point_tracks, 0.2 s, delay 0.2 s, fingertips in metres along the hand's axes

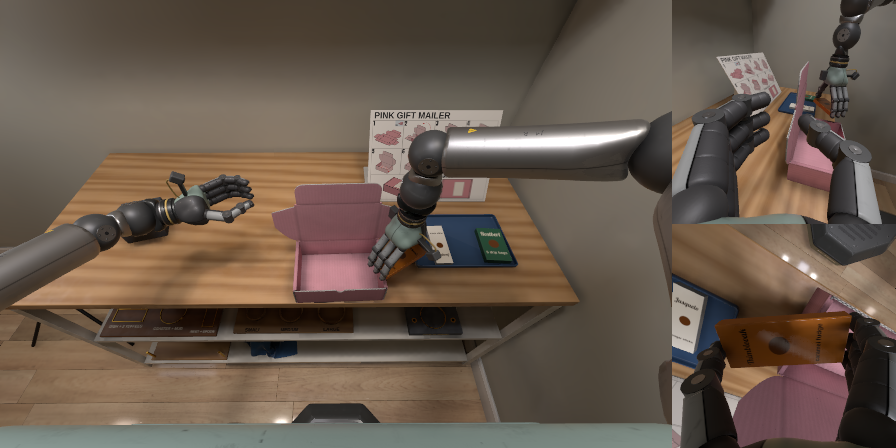R 160 78 698, 1 62 78, -84 43 -33, 125, tips 0 -72 145, 23 71 147, 0 71 147, -23 71 147. L -213 -63 647, 96 -22 18, 29 75 -59, 30, tips 0 25 145, 23 -23 147, 0 -23 147, -23 -23 147. Base. Camera 720, 0 -63 -78
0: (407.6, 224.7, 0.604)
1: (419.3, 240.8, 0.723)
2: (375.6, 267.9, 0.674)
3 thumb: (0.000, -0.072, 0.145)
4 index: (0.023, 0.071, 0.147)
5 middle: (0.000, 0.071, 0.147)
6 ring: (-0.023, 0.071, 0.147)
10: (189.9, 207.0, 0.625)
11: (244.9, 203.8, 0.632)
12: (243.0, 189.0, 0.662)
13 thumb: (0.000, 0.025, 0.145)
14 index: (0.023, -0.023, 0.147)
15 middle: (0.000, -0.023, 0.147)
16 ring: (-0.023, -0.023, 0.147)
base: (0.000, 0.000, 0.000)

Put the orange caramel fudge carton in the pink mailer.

0: (356.3, 224.0, 0.611)
1: (378.5, 249.3, 0.712)
2: (328.6, 257.3, 0.698)
3 thumb: (0.000, -0.063, 0.148)
4 index: (0.023, 0.065, 0.148)
5 middle: (0.000, 0.067, 0.148)
6 ring: (-0.023, 0.067, 0.148)
10: (189.6, 206.6, 0.625)
11: (244.6, 203.5, 0.633)
12: (242.6, 188.6, 0.663)
